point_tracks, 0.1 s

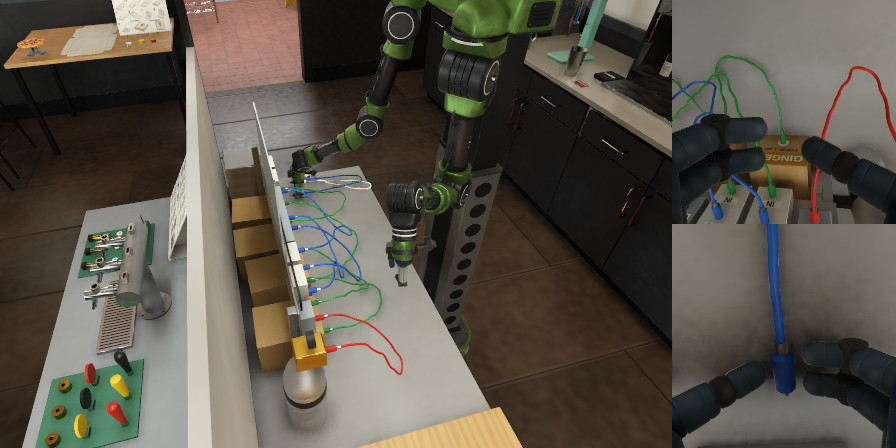R -177 -138 2003, -6 76 64, 29 63 -72, 23, tips 0 -20 129, 12 20 130, -12 20 131. L 164 131 1173, -2 62 78, 6 78 -62, 23, tips 0 20 130, 12 -19 130, -12 -19 131. Base. Camera 1229, -2 -75 -66
0: (296.9, 171.3, 1.926)
1: (295.7, 190.4, 2.019)
2: (297.9, 195.8, 1.988)
3: (0.000, -0.020, 0.129)
4: (0.012, 0.020, 0.130)
5: (-0.012, 0.020, 0.131)
10: (402.1, 245.7, 1.079)
11: (396.8, 278.2, 1.159)
12: (394.5, 264.8, 1.186)
13: (0.000, 0.020, 0.130)
14: (0.012, -0.019, 0.130)
15: (-0.012, -0.019, 0.131)
base: (0.000, 0.000, 0.000)

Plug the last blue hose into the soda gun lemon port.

0: (297.1, 173.3, 1.934)
1: (295.9, 192.3, 2.027)
2: (298.1, 197.6, 1.996)
3: (0.000, -0.020, 0.130)
10: (402.2, 245.7, 1.079)
11: (396.9, 278.2, 1.160)
12: (394.6, 264.8, 1.186)
13: (0.000, 0.021, 0.130)
14: (0.012, -0.020, 0.130)
15: (-0.012, -0.019, 0.130)
